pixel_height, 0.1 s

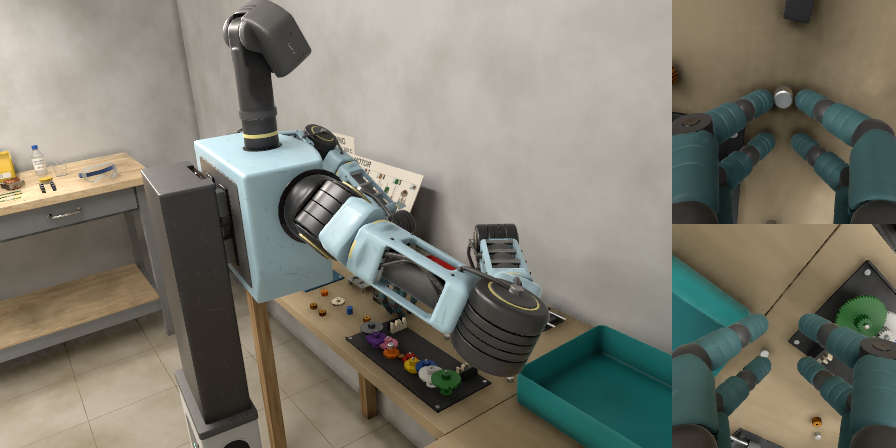R 239 615 873, 0 100 0, -95 0 31, 20, tips 19 -19 131, 19 18 131, -19 18 131, -19 -18 131. L 102 712 1226, 0 100 0, 74 0 67, 15, tips 19 16 131, 19 -15 131, -19 -15 131, -19 14 131. Base. Camera 727, -3 36 93, 100 8 0

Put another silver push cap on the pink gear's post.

R492352112500500500499t500500500i500500500m500500500r500500500 L399308013500500500485t500496499i500505498m500505498r500495498 B500500500
